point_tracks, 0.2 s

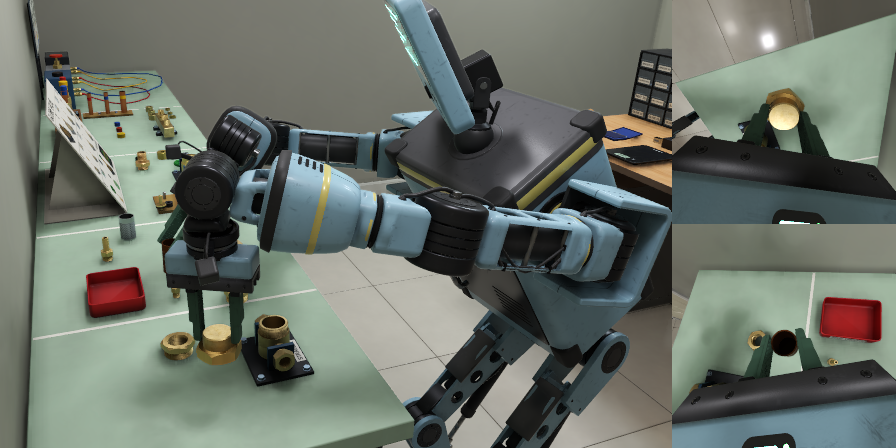R -283 32 1141, -52 85 -9, -65 -32 69, 33. L -159 143 888, -1 92 39, -99 -6 10, 40. Base. Camera 655, 2 -92 -40
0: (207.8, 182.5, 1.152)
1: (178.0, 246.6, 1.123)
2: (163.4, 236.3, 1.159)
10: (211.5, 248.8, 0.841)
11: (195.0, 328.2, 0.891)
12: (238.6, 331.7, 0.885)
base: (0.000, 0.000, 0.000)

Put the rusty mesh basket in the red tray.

0: (187.0, 179.7, 1.172)
1: (153.0, 240.5, 1.149)
2: (143.6, 231.5, 1.182)
10: (211.6, 248.7, 0.841)
11: (199.6, 328.5, 0.890)
12: (234.3, 331.2, 0.885)
